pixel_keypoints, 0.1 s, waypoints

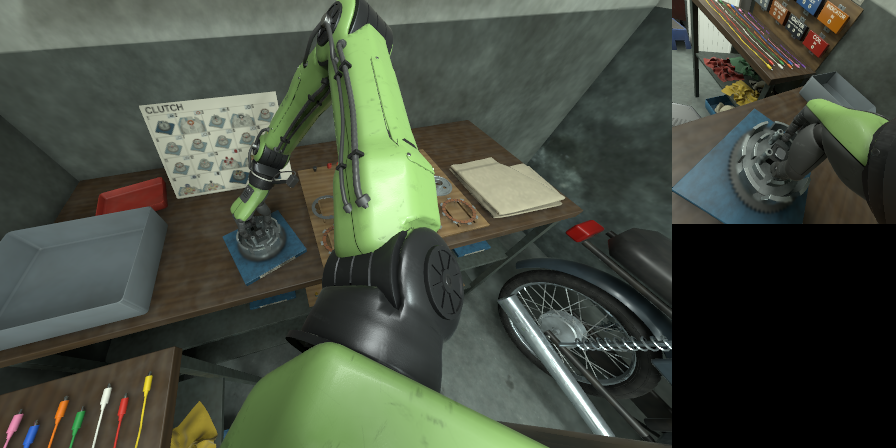R -218 19 628, 2 66 75, -76 50 -42, 23, tips 15 20 124, 15 73 125, 7 44 74, -10 41 66. Base. Head -66 52. Camera 588, 0 -61 -79

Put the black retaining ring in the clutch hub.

R405437476426489468414498471t500500500i500500500m500499500r500500500 B500500500 E502500
